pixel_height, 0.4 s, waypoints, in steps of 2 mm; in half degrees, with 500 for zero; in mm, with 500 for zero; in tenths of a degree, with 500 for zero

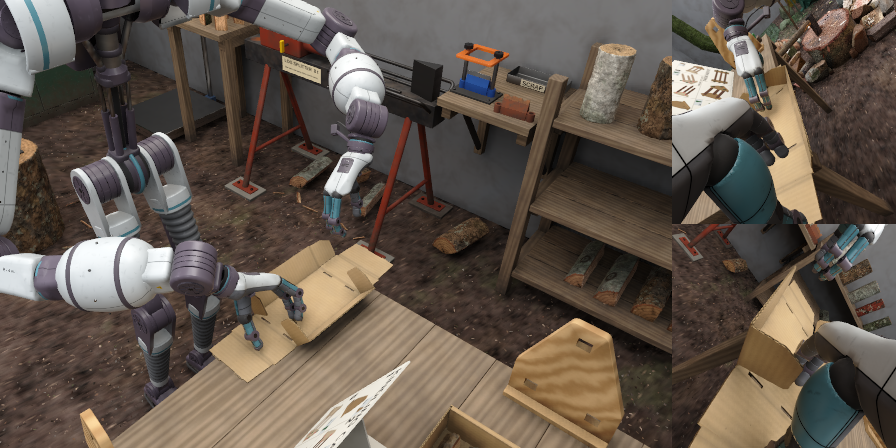R -116 949 851, 34 90 -26, 67 -4 74, 87, tips 20 3 153, 28 111 155, 6 111 155. L 40 879 1139, 17 98 -12, 54 1 84, 70, tips 21 -13 153, 30 -103 155, 6 -104 155. Base. Camera 1772, 1 62 79, 100 -1 0

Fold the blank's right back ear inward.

R275332403499500502498t502502500i502499501m500501500 L328223426495517484500t500500500i499500500m500499500 B500500500
